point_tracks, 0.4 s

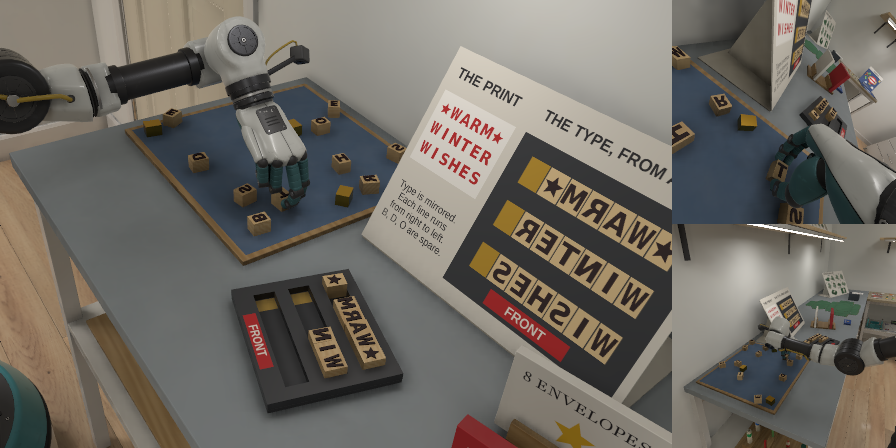R -80 -48 1053, -6 80 60, 61 51 -61, 25, tips 15 26 125, 24 65 126, 7 66 126, -10 40 66, -21 39 59. Base. Camera 635, 6 -80 -60
0: (283.4, 120.8, 0.980)
1: (274.0, 184.1, 1.066)
2: (290.5, 198.3, 1.039)
3: (0.015, 0.026, 0.125)
4: (0.024, 0.065, 0.126)
5: (0.007, 0.066, 0.126)
6: (-0.010, 0.040, 0.066)
7: (-0.021, 0.039, 0.059)
base: (0.000, 0.000, 0.000)

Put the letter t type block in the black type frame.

0: (283.3, 119.3, 0.979)
1: (276.9, 185.3, 1.060)
2: (287.2, 194.2, 1.043)
3: (0.016, 0.041, 0.121)
4: (0.023, 0.058, 0.124)
5: (0.006, 0.060, 0.124)
6: (-0.010, 0.040, 0.063)
7: (-0.020, 0.039, 0.056)
